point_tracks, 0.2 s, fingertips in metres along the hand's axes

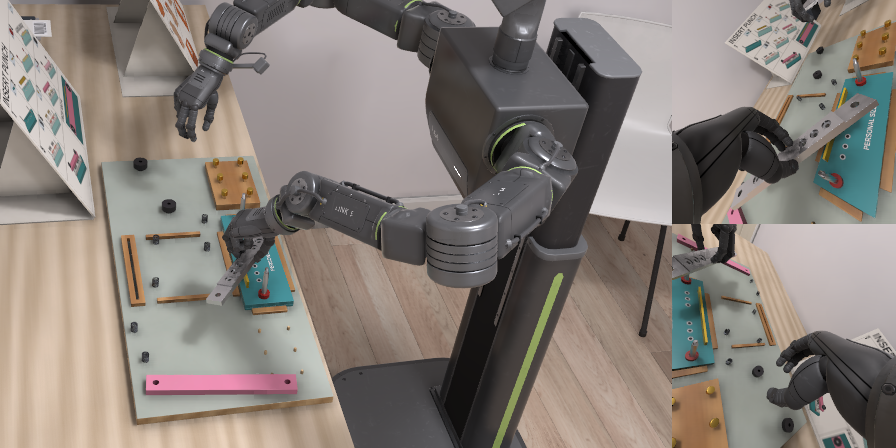R -255 -173 1825, -13 77 62, -57 45 -69, 30, tips 12 18 104, 20 60 105, 5 60 105, -9 33 55, -18 33 50. L -145 48 1647, -16 75 65, 92 36 -18, 19, tips 12 -24 104, 19 -54 105, 5 -56 106, -8 -35 47, -18 -35 42. Base. Camera 1208, 14 -77 -62
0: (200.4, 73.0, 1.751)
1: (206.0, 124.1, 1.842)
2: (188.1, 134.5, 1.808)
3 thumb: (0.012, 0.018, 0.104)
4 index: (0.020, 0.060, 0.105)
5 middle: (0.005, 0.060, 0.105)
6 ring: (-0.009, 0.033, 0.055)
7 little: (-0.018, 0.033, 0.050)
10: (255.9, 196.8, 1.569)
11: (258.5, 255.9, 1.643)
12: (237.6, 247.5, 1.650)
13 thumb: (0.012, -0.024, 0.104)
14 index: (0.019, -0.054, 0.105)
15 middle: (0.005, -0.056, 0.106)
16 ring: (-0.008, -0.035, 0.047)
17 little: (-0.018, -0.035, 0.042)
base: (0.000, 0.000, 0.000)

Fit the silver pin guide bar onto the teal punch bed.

0: (200.6, 73.0, 1.751)
1: (206.2, 124.1, 1.842)
2: (188.3, 134.5, 1.808)
3 thumb: (0.013, 0.018, 0.104)
4 index: (0.020, 0.061, 0.105)
5 middle: (0.005, 0.061, 0.105)
7 little: (-0.017, 0.033, 0.050)
10: (258.0, 181.8, 1.596)
11: (257.3, 238.4, 1.673)
12: (243.4, 235.4, 1.673)
13 thumb: (0.015, -0.042, 0.098)
14 index: (0.018, -0.044, 0.102)
15 middle: (0.005, -0.044, 0.101)
16 ring: (-0.009, -0.035, 0.048)
